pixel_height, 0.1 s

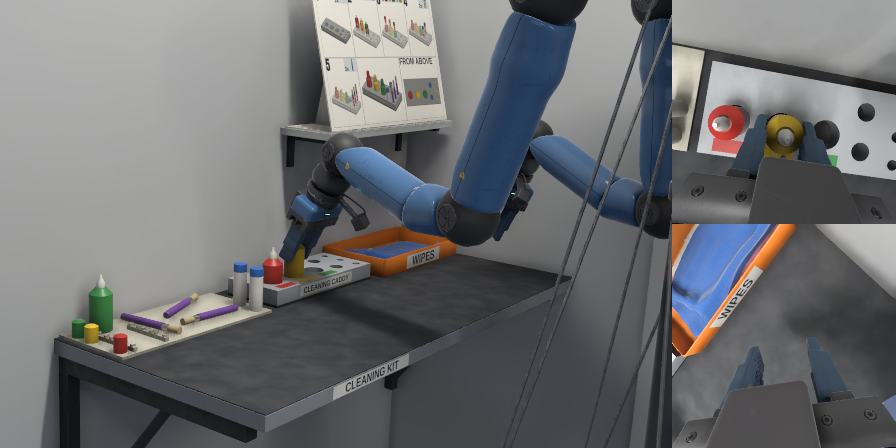R 329 420 1986, -33 91 26, 92 24 31, 50. L -56 439 1792, -36 89 27, 60 0 80, 36. Base. Camera 517, 1 21 98, 100 -5 0

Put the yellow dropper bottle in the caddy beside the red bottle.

L294254073500500500490 B500500500
